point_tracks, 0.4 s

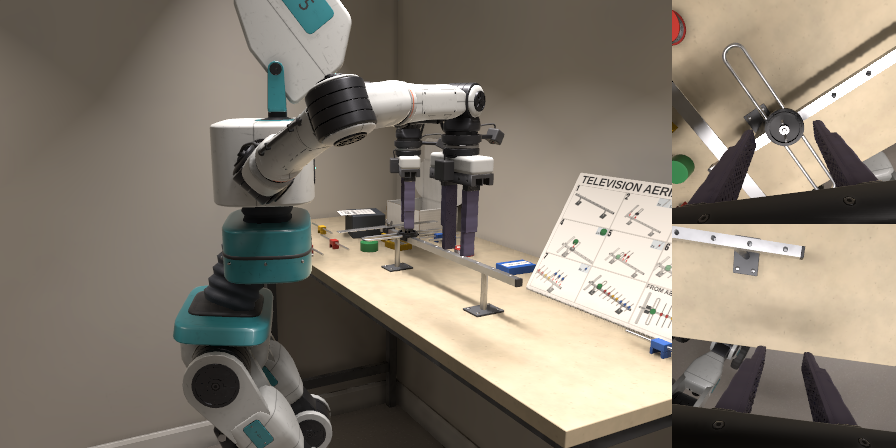R 222 40 1099, 1 98 21, 41 19 -89, 46. L 181 -9 1530, 1 98 21, -2 21 -98, 73. Base. Camera 452, -1 -98 -21
0: (459.0, 179.3, 1.074)
1: (446.5, 240.8, 1.129)
2: (467.7, 248.8, 1.070)
10: (407.0, 172.3, 1.505)
11: (408.2, 223.2, 1.484)
12: (404.8, 215.8, 1.575)
base: (0.000, 0.000, 0.000)

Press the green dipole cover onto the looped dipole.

0: (458.8, 179.4, 1.074)
1: (446.4, 240.9, 1.128)
2: (467.5, 248.9, 1.069)
10: (395.3, 157.7, 1.562)
11: (395.7, 206.6, 1.541)
12: (394.7, 200.3, 1.633)
